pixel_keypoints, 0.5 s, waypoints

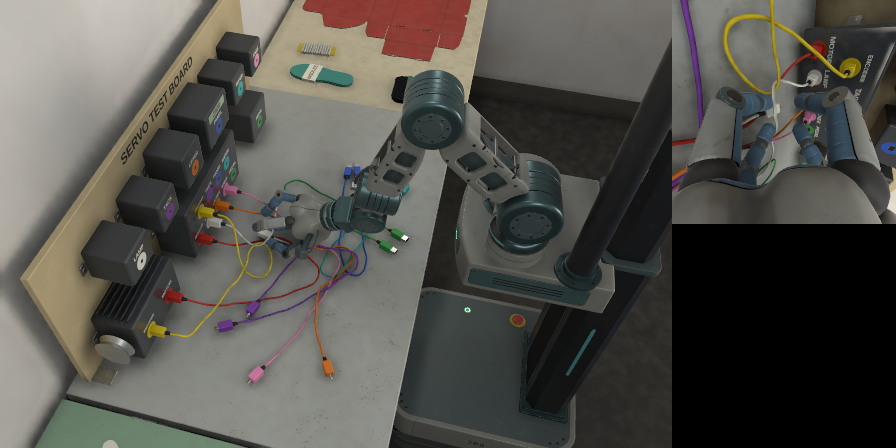R -143 5 1390, -80 12 58, -11 -99 6, 43, tips 0 -31 158, 32 0 158, 0 31 158, -31 0 158. Base. Camera 1932, 1 -65 -76

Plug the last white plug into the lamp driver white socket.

R471498510431529512429482512t500499500i500500500m500499500r500500501 B500500500
